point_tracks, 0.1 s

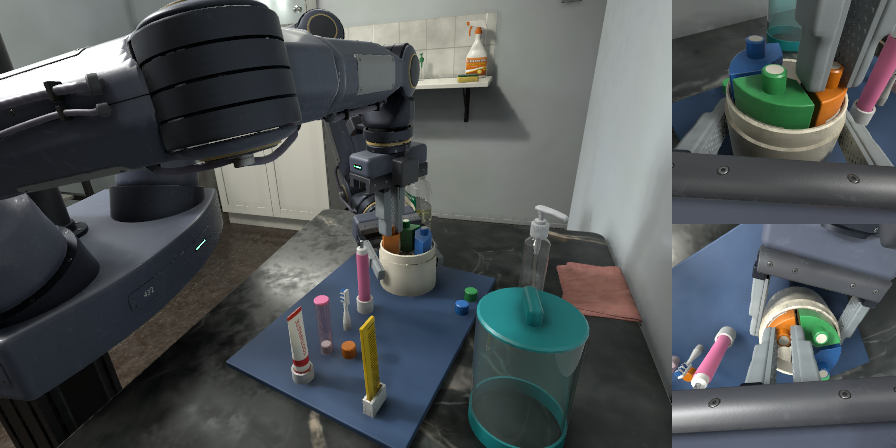R 85 2 617, 8 91 41, 82 -29 48, 12. L 115 64 631, 27 60 -75, -96 18 -21, 89. Base. Camera 365, -8 -91 -41
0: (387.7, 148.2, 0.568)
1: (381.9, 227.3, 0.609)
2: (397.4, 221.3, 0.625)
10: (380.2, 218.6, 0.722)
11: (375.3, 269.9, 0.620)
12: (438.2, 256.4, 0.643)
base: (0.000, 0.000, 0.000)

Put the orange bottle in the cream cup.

0: (387.7, 148.7, 0.568)
1: (378.5, 229.1, 0.606)
2: (400.8, 220.5, 0.628)
10: (380.1, 218.5, 0.722)
11: (377.5, 269.3, 0.621)
12: (436.1, 256.7, 0.642)
